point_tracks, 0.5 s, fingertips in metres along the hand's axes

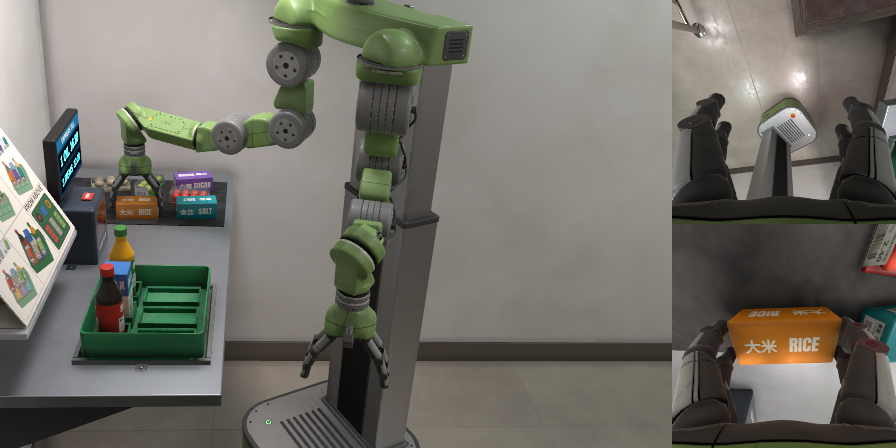R -585 -68 2141, -8 90 44, 98 -1 19, 121, tips 19 -69 148, 18 67 148, -18 68 148, -18 -68 148. L 18 275 1366, -8 90 44, -99 -12 7, 126, tips 18 74 147, 18 -74 147, -18 -74 147, -18 74 147. Base. Camera 968, 8 -90 -44
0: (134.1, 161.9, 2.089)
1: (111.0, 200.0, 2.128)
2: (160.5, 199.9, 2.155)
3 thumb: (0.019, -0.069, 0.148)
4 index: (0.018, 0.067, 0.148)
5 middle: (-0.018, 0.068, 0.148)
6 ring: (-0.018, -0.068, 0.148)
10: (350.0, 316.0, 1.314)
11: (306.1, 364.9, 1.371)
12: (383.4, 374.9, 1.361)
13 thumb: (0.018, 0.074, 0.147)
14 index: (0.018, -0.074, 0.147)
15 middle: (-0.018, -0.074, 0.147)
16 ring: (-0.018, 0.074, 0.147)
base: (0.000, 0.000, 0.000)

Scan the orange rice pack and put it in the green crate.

0: (134.5, 161.9, 2.089)
1: (115.5, 200.1, 2.130)
2: (156.7, 200.0, 2.152)
3 thumb: (0.019, -0.037, 0.152)
4 index: (0.018, 0.018, 0.149)
5 middle: (-0.018, 0.019, 0.150)
6 ring: (-0.018, -0.019, 0.150)
10: (350.1, 316.0, 1.314)
11: (306.2, 364.9, 1.371)
12: (383.5, 374.9, 1.361)
